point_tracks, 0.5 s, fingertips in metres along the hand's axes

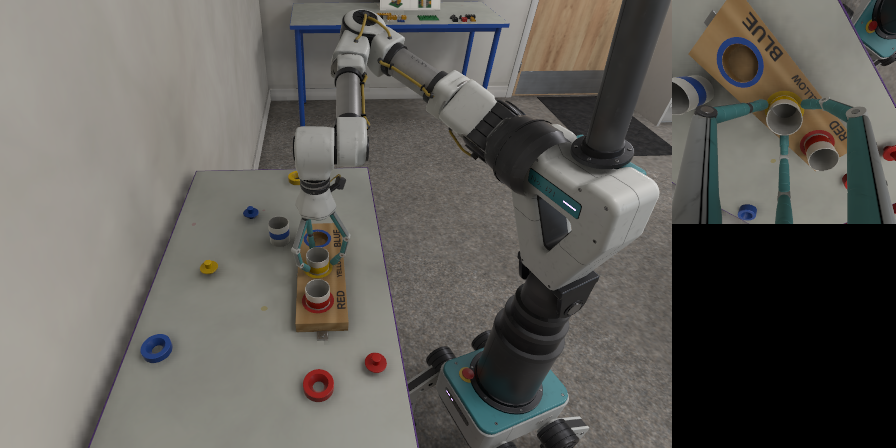R -43 80 969, 0 76 65, 35 61 -71, 57, tips 0 -34 199, 30 18 200, -30 18 199. Base. Camera 745, 0 -76 -65
0: (315.2, 217.6, 0.891)
1: (311.4, 246.7, 0.996)
2: (322.1, 268.8, 0.942)
3 thumb: (0.000, -0.034, 0.199)
4 index: (0.030, 0.018, 0.200)
5 middle: (-0.030, 0.018, 0.199)
base: (0.000, 0.000, 0.000)

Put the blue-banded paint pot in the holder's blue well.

0: (315.0, 216.6, 0.890)
1: (310.3, 244.2, 0.999)
2: (322.8, 269.8, 0.936)
3 thumb: (0.000, -0.041, 0.200)
4 index: (0.035, 0.021, 0.200)
5 middle: (-0.036, 0.021, 0.199)
